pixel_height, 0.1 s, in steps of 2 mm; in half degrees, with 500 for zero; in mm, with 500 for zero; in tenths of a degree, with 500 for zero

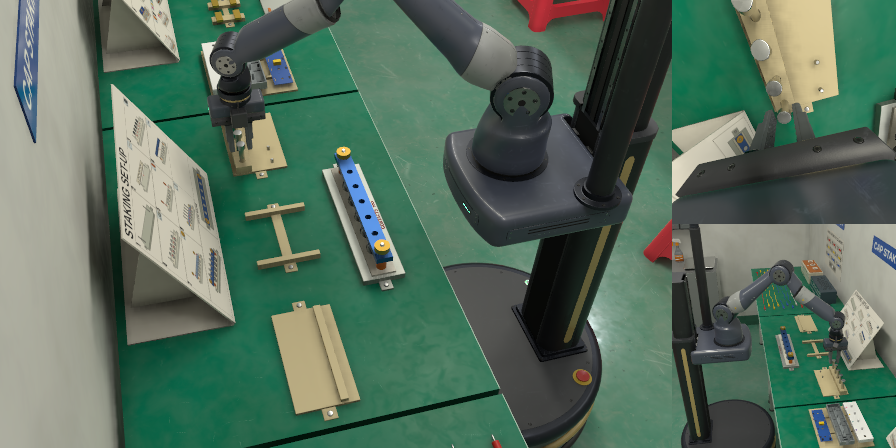R -205 1054 1290, 0 100 1, 97 0 25, 26. Base. Camera 1925, 0 71 71, 100 0 0

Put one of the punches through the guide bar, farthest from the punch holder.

R239143436500500500474 B500500500
